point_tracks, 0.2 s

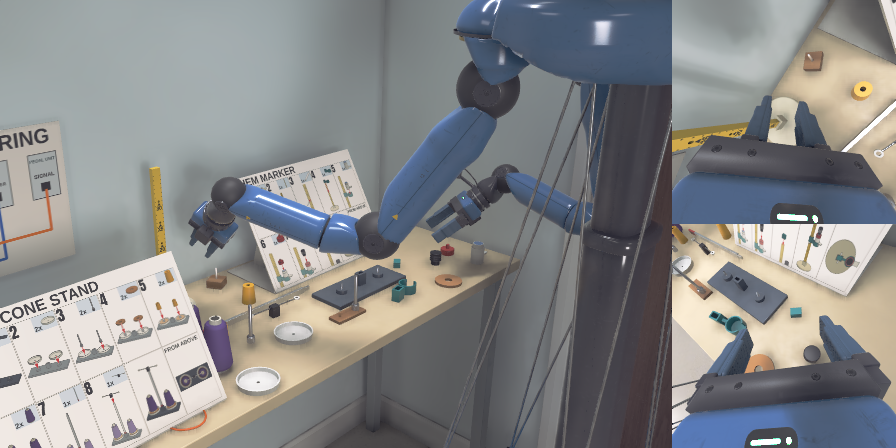R 261 13 1946, -79 58 20, -3 -36 93, 94. L -308 49 1712, -38 49 78, 79 61 1, 35. Base. Camera 822, 1 -93 -36
0: (471.9, 201.3, 1.922)
1: (437.7, 236.2, 1.892)
2: (430.9, 220.5, 1.999)
10: (215.4, 218.5, 1.618)
11: (211.4, 251.4, 1.712)
12: (192.7, 236.9, 1.712)
base: (0.000, 0.000, 0.000)

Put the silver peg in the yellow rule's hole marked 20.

0: (471.9, 201.3, 1.922)
1: (437.7, 236.2, 1.892)
2: (431.0, 220.5, 1.999)
10: (216.9, 217.4, 1.633)
11: (212.2, 252.6, 1.722)
12: (197.1, 235.5, 1.730)
